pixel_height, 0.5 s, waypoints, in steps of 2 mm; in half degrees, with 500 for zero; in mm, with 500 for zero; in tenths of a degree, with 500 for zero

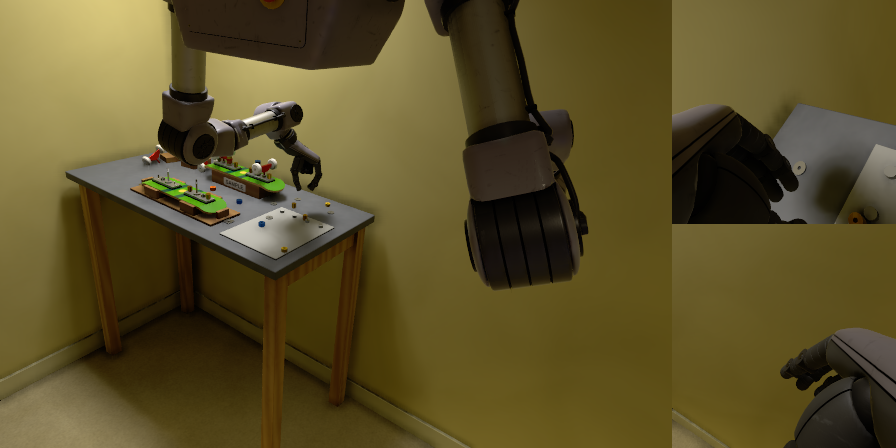R 374 343 772, 0 100 0, 56 0 83, 96, tips 15 -12 123, 26 105 124, 5 106 125, -16 106 122, -40 102 103. L -49 469 1235, -1 100 -1, -89 -1 -45, 22, tips 15 -28 124, 22 -65 125, 5 -65 125, -11 -40 66, -27 -38 59. Base. Camera 1348, 4 43 90, 100 -8 0

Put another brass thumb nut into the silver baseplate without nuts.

L305200423501474499499t500500500i500500500m500500500r500500500l500500499
